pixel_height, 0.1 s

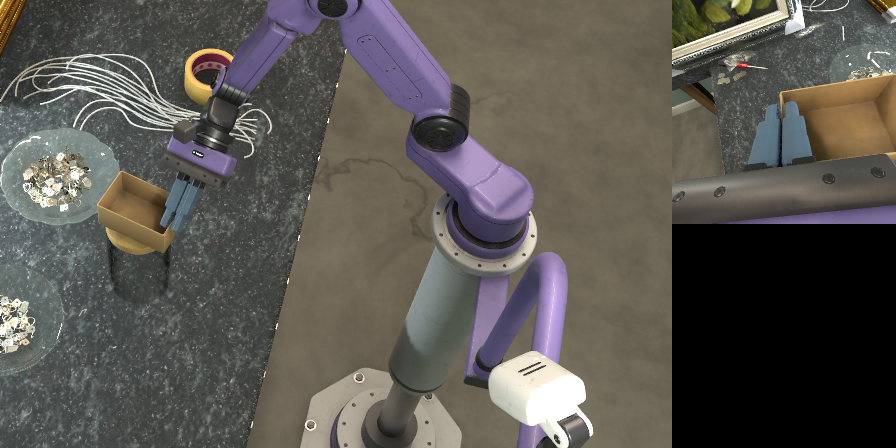R -48 1422 882, -33 57 -75, -92 0 40, 6. Camera 1659, 12 84 53, 99 -14 0

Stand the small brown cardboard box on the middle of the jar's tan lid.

R169221229500501500497
